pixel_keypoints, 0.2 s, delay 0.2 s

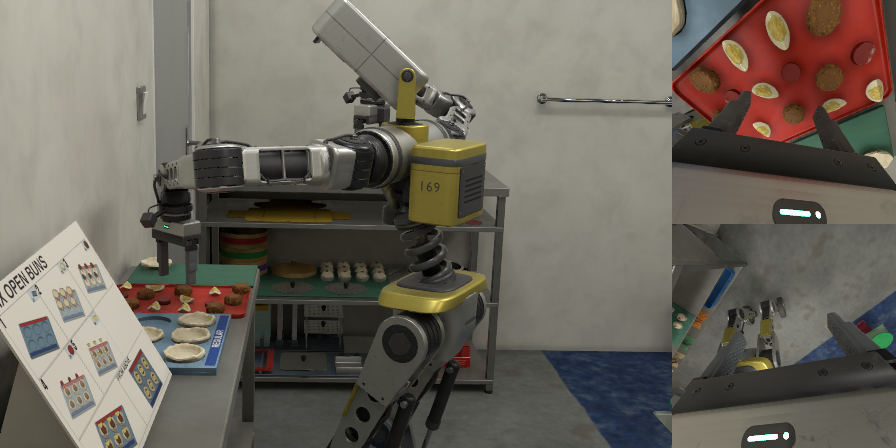R 90 -191 2280, -3 98 21, 52 -17 84, 110. L -337 106 1858, -2 98 21, -73 -16 67, 85. Camera 1429, 3 -98 -21

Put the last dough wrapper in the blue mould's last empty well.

L332476548319548546347562548
